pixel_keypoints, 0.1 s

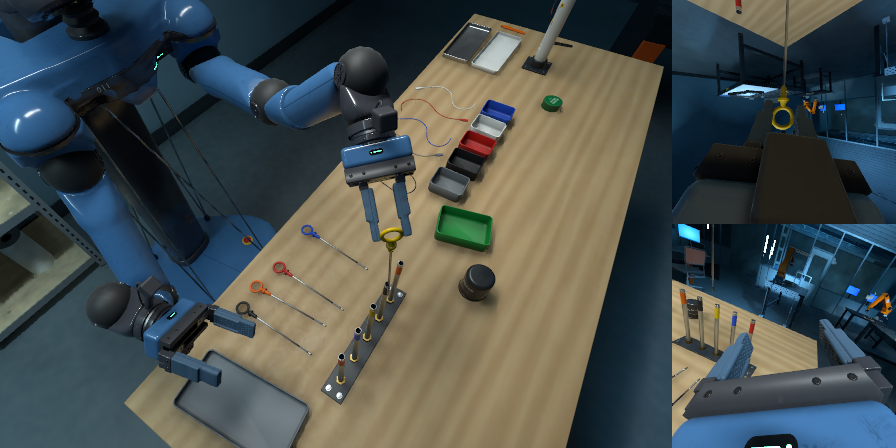R -163 198 568, 94 28 -17, -28 40 -87, 94. L 77 9 509, 18 98 -3, 97 -18 -13, 32. Camera 844, 0 -57 -82

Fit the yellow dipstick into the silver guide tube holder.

L534393496558516503543520492
